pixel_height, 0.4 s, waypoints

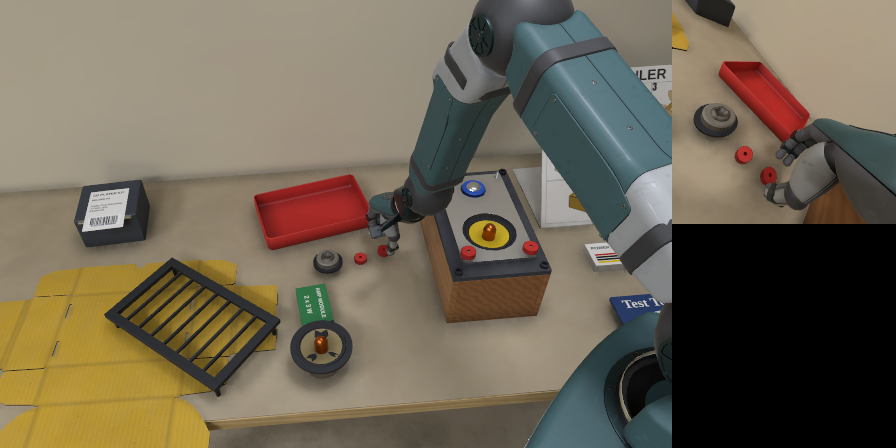R 67 801 788, 0 100 0, -37 0 93, 35, tips 15 22 124, 23 72 125, 6 72 125. Base. Camera 839, -2 69 72, 100 3 0

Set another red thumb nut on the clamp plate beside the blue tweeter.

R383248014500500500501t500500500m500500500 B500500500
